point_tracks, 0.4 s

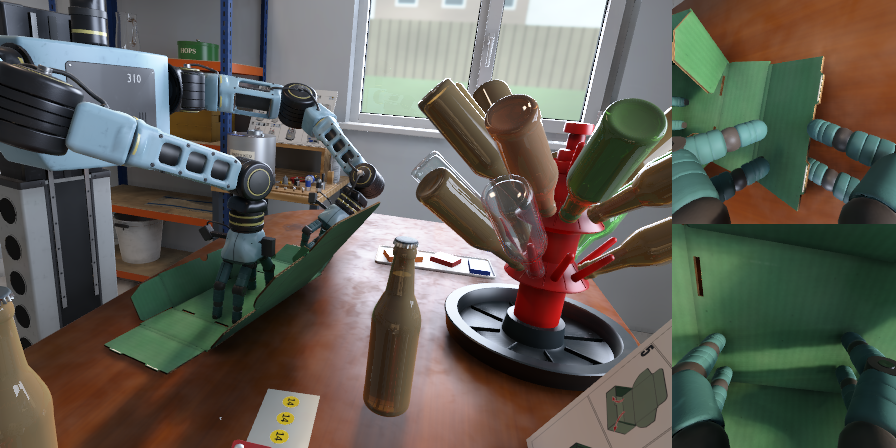R -164 135 804, -7 95 29, 31 -25 92, 107, tips 19 -62 131, 19 61 131, -19 61 131, -19 -62 131. L -65 74 1025, -62 78 1, 23 17 96, 30, tips 19 25 110, 19 -21 108, -19 -20 108, -19 21 108. Base. Camera 1136, 7 -96 -29
0: (245.3, 234.6, 0.769)
1: (225.5, 312.7, 0.745)
2: (260.6, 284.1, 0.862)
3: (0.019, -0.062, 0.131)
4: (0.019, 0.061, 0.131)
5: (-0.019, 0.061, 0.131)
6: (-0.019, -0.062, 0.131)
10: (339.0, 214.4, 1.023)
11: (309.8, 256.1, 1.048)
12: (303.6, 254.0, 1.001)
13: (0.019, 0.025, 0.110)
14: (0.019, -0.021, 0.108)
15: (-0.019, -0.020, 0.108)
16: (-0.019, 0.021, 0.108)
base: (0.000, 0.000, 0.000)

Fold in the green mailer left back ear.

0: (245.0, 241.2, 0.773)
1: (227.3, 317.1, 0.756)
2: (258.4, 291.3, 0.859)
3: (0.019, -0.058, 0.133)
4: (0.019, 0.062, 0.131)
5: (-0.019, 0.062, 0.131)
6: (-0.019, -0.056, 0.133)
10: (334.5, 217.7, 0.990)
11: (308.4, 257.4, 1.043)
12: (293.7, 253.5, 1.002)
13: (0.019, 0.025, 0.111)
14: (0.019, -0.024, 0.109)
15: (-0.019, -0.023, 0.109)
16: (-0.019, 0.022, 0.108)
